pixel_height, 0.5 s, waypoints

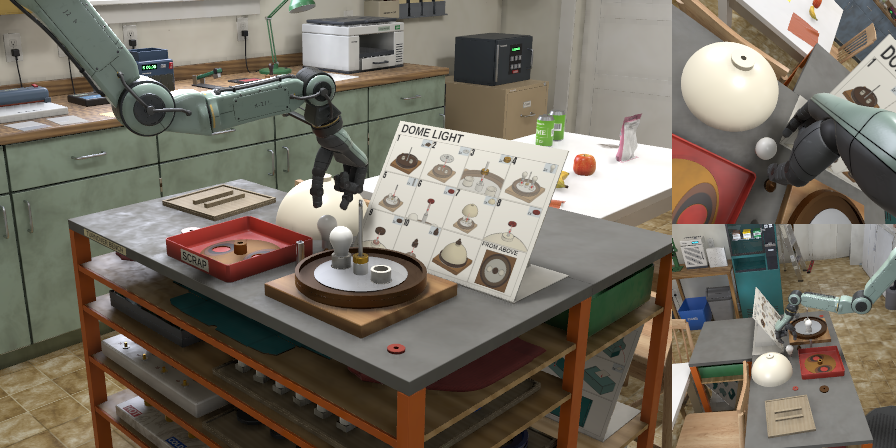R -14 494 1648, -20 97 -16, 74 26 62, 35, tips 19 18 148, 20 93 150, 8 52 90, -13 49 79. Base. Camera 606, 0 31 95, 100 1 0

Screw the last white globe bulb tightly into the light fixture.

R328221063500500500500t500500500i500500500m500500500r500500499 B500500500
